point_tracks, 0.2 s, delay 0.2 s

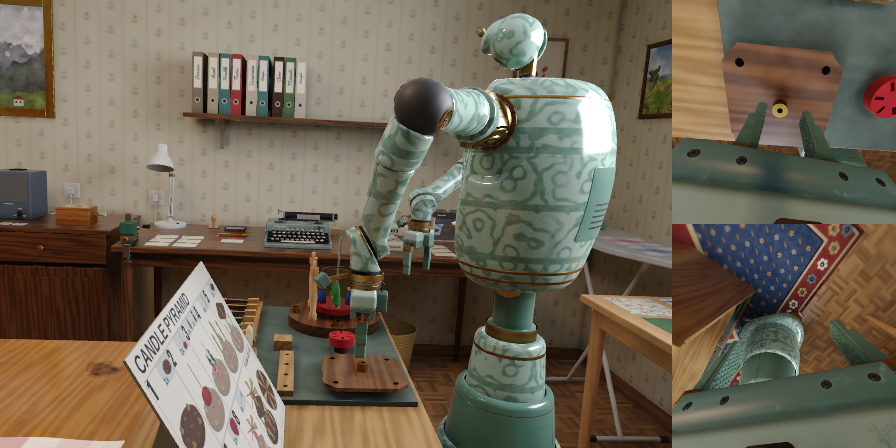R 256 140 1769, -6 99 15, 62 -8 78, 110. L 48 240 1092, -6 99 15, 8 -15 99, 43. Base. Camera 483, 5 -99 -15
0: (418.7, 229.8, 1.751)
1: (404.9, 270.0, 1.718)
2: (425.8, 264.1, 1.819)
10: (363.6, 286.1, 1.073)
11: (360.1, 339.7, 1.123)
12: (359.1, 351.4, 1.061)
base: (0.000, 0.000, 0.000)

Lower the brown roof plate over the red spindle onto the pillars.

0: (418.7, 229.8, 1.751)
1: (405.0, 270.1, 1.718)
2: (425.8, 264.1, 1.819)
10: (365.6, 291.3, 1.071)
11: (361.9, 344.8, 1.120)
12: (361.0, 356.8, 1.058)
